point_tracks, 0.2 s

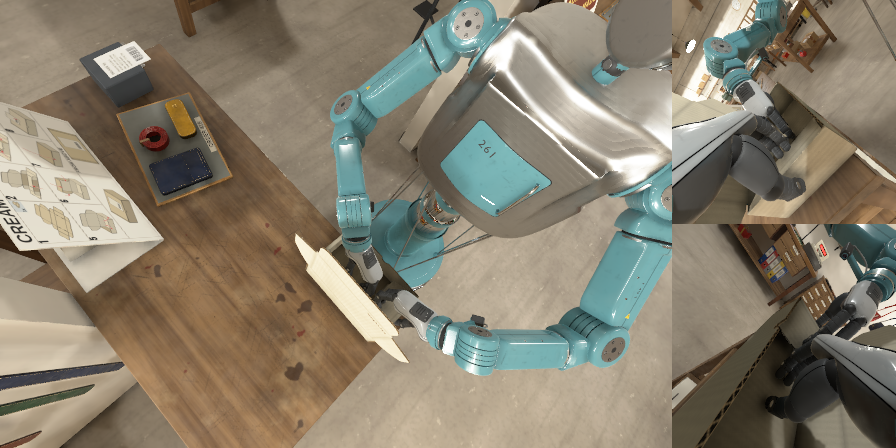R 49 139 824, -33 49 81, 64 75 -19, 28, tips 15 26 124, 21 69 126, 4 68 125. L 128 206 774, -36 35 86, 63 78 -6, 42, tips 15 -18 125, 21 -76 125, 4 -75 125. Base. Camera 822, 16 -34 -93
0: (375.2, 259.5, 0.728)
1: (348.5, 271.1, 0.829)
2: (360.8, 285.9, 0.820)
3: (0.015, 0.026, 0.124)
4: (0.021, 0.069, 0.126)
5: (0.004, 0.068, 0.125)
10: (418.9, 303.1, 0.671)
11: (397.7, 320.9, 0.772)
12: (381.0, 300.0, 0.776)
13: (0.015, -0.018, 0.125)
14: (0.021, -0.076, 0.125)
15: (0.004, -0.075, 0.125)
base: (0.000, 0.000, 0.000)

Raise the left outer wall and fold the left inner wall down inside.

0: (374.3, 261.5, 0.738)
1: (346.7, 270.5, 0.840)
2: (360.8, 287.8, 0.831)
4: (0.023, 0.084, 0.127)
10: (414.3, 301.6, 0.680)
11: (395.8, 320.8, 0.779)
12: (381.0, 303.5, 0.786)
13: (0.016, -0.026, 0.123)
14: (0.021, -0.072, 0.125)
15: (0.004, -0.073, 0.125)
